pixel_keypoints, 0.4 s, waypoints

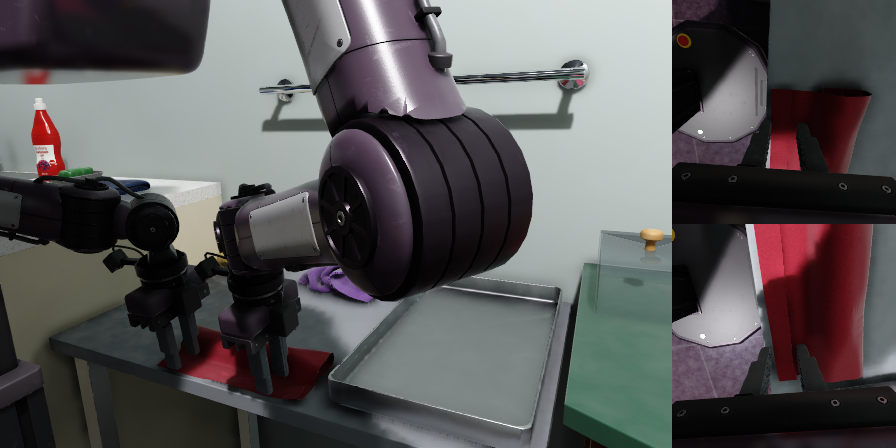R -85 203 667, 10 94 34, 46 -34 82, 28. L -228 191 740, 10 94 34, 46 -34 82, 28. Base. Camera 1104, -4 -97 -25

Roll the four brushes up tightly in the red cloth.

R423598497423734493445705494 L329575497356673494333699493 B500500500
